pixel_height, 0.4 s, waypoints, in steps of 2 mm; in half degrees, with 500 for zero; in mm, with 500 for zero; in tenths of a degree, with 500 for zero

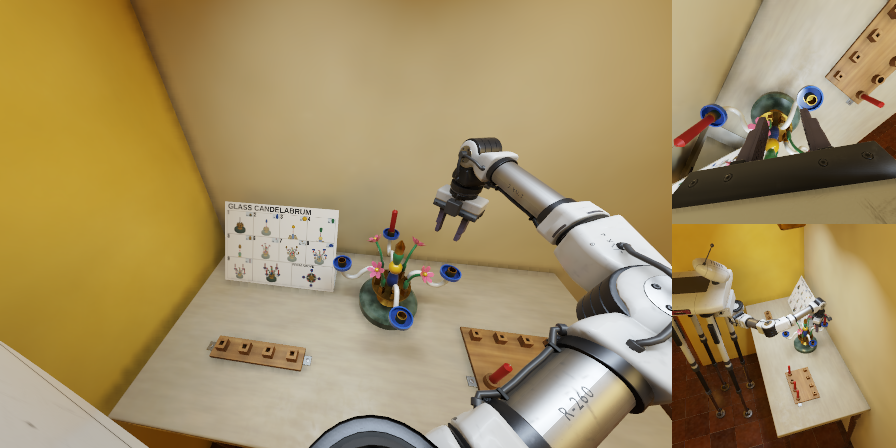R 316 406 485, 0 100 -1, 65 0 -76, 45. Base. Camera 1484, 0 62 79, 100 0 0

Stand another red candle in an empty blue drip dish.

R500269521501511500500 B500500500
